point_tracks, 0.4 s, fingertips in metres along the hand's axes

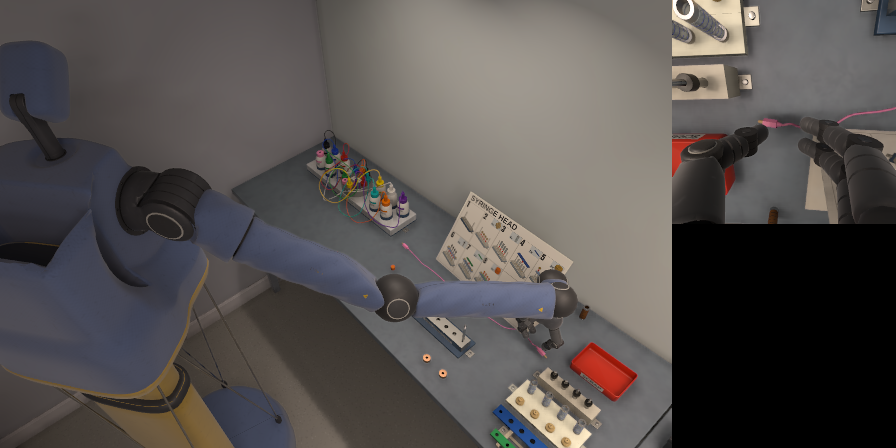R 629 355 1462, 13 73 67, -52 -52 68, 40, tips 0 -32 176, 15 30 178, -15 30 178. Base. Camera 1402, -10 -71 -70
0: (542.8, 313.6, 1.382)
1: (544.4, 343.4, 1.442)
2: (528.9, 330.4, 1.482)
3 thumb: (0.000, -0.032, 0.176)
4 index: (0.015, 0.030, 0.178)
5 middle: (-0.015, 0.030, 0.178)
base: (0.000, 0.000, 0.000)

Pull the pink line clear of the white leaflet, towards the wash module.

0: (542.0, 313.1, 1.386)
1: (543.6, 343.3, 1.444)
2: (528.2, 330.0, 1.486)
5 middle: (-0.015, 0.031, 0.178)
